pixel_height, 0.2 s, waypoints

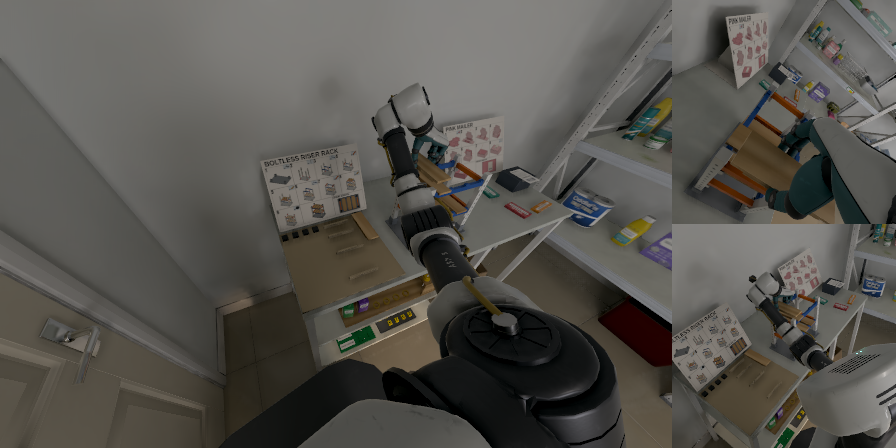R 280 366 647, 3 100 4, 92 -5 38, 44, tips 15 16 124, 24 76 125, 6 76 125, -10 43 55, -22 41 51. Base. Camera 712, 0 71 71, 100 0 0

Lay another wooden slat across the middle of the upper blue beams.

R423162339499500501485t502523495i499487498m500488497r500500500l500500500 B517462501
